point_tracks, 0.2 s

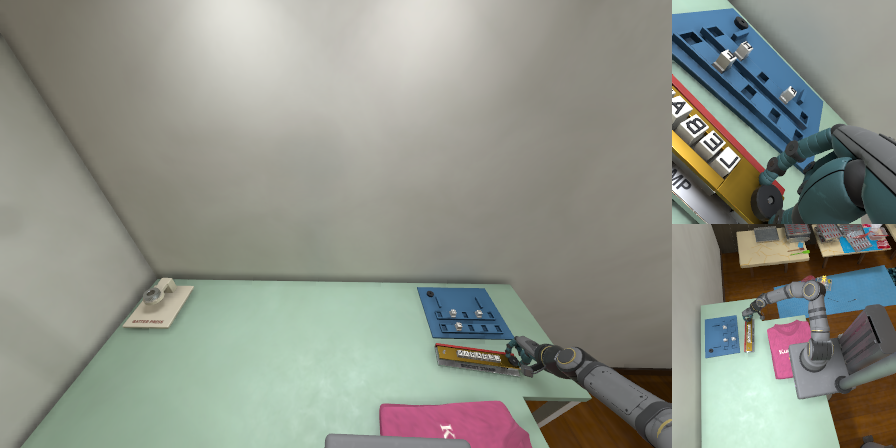R 525 395 704, 0 81 58, 15 -58 80, 4, tips 0 26 105, 26 48 105, 6 38 58. Base. Camera 1576, 0 -81 -58
0: (533.4, 335.7, 0.634)
1: (515.6, 361.9, 0.694)
2: (512.0, 353.6, 0.713)
3: (0.000, 0.026, 0.105)
4: (0.026, 0.048, 0.105)
5: (0.006, 0.038, 0.058)
base: (0.000, 0.000, 0.000)

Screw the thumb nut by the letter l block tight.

0: (533.5, 335.6, 0.634)
1: (515.4, 361.1, 0.696)
2: (512.3, 354.1, 0.712)
3: (0.011, 0.032, 0.104)
4: (0.020, 0.039, 0.102)
